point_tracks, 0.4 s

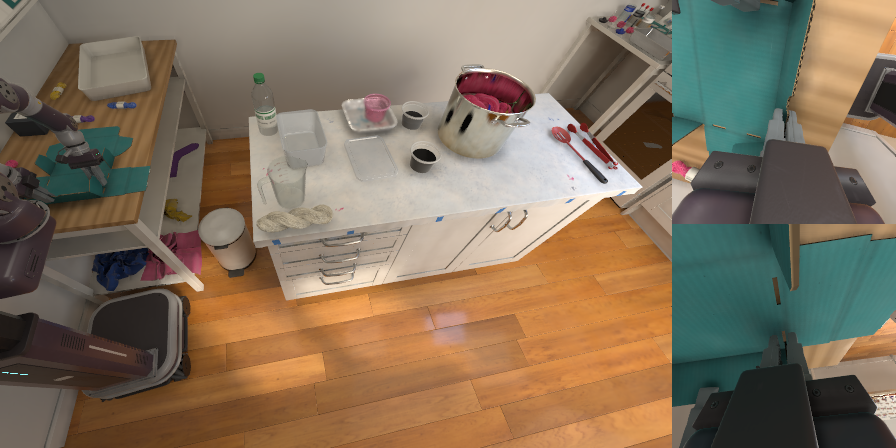R -925 -164 1097, 8 81 59, 96 -22 16, 14. L -1043 -95 1013, 2 38 93, 20 91 -37, 7. Base. Camera 907, 4 -54 -84
0: (79.9, 152.0, 1.027)
1: (94.1, 182.1, 1.094)
2: (103.5, 180.4, 1.100)
10: (10.8, 179.2, 0.902)
11: (46.2, 199.9, 1.008)
12: (47.6, 193.4, 1.018)
base: (0.000, 0.000, 0.000)

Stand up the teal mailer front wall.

0: (66.6, 142.0, 0.965)
1: (82.9, 171.3, 1.050)
2: (96.4, 169.1, 1.059)
10: (18.3, 173.3, 0.919)
11: (48.2, 197.5, 1.017)
12: (49.9, 193.1, 1.027)
